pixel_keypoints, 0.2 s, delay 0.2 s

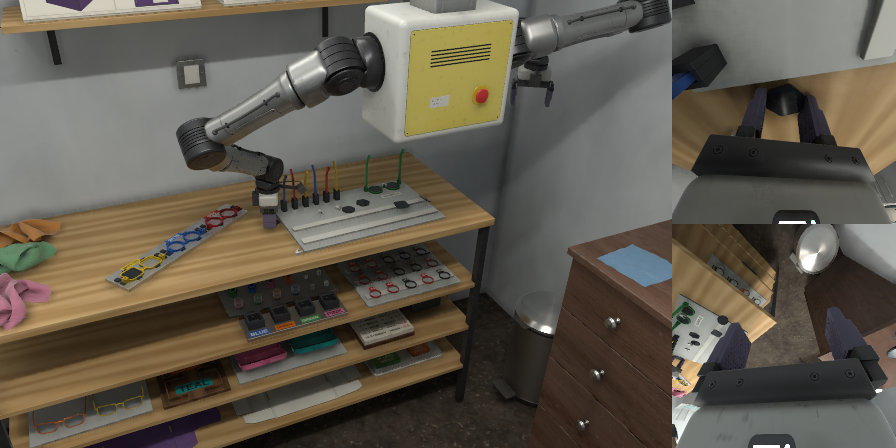R 606 -386 1936, -1 86 51, 98 10 -15, 94. L -199 -13 1869, -1 86 51, 9 51 -86, 41. Base. Camera 959, 0 -86 -51

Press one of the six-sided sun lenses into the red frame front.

R698258500 L424420487426481490425469486 B500500500
